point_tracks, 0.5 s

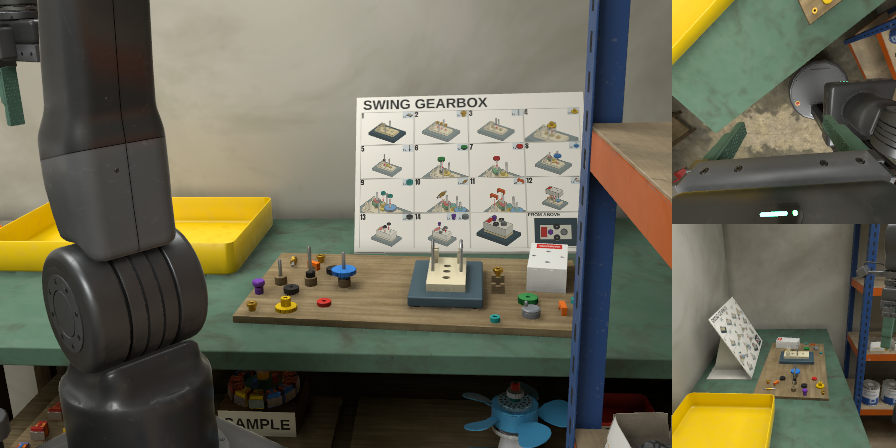R -370 -131 951, 4 95 30, 77 15 -61, 110. Base. Camera 467, -4 -95 -30
0: (23.0, 18.8, 0.915)
1: (12.1, 114.6, 0.991)
2: (67.9, 121.9, 0.911)
base: (0.000, 0.000, 0.000)

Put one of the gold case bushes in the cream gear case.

0: (42.4, 18.8, 0.922)
1: (29.0, 114.3, 0.996)
2: (88.4, 120.9, 0.919)
base: (0.000, 0.001, 0.000)
